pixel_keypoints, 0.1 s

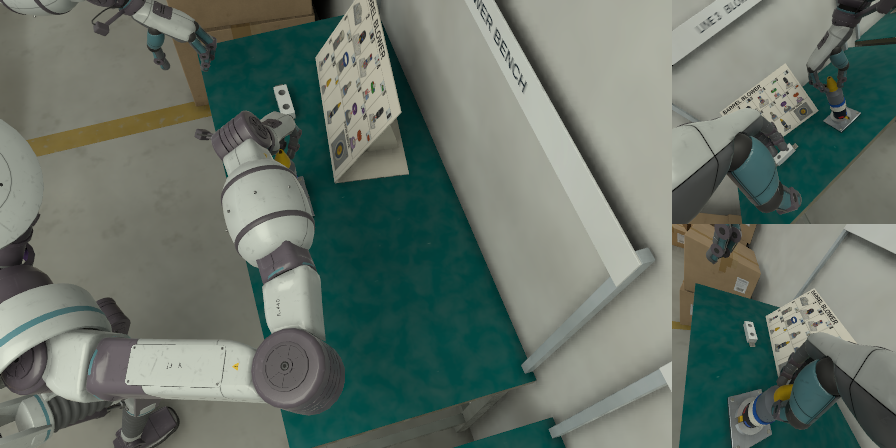R -127 -149 1363, 6 47 88, 45 -80 40, 26, tips 22 31 153, 30 75 154, 5 79 155. L -346 -370 1395, 1 46 89, -100 4 0, 69, tips 22 -13 154, 30 -103 155, 6 -103 155. Base. Camera 1340, -2 -46 -89

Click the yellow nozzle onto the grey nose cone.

R434349499437412498448386500t500499499i500502500m500502500 L336199500327259500369257500t500500500i500500500m500500500 B500500500
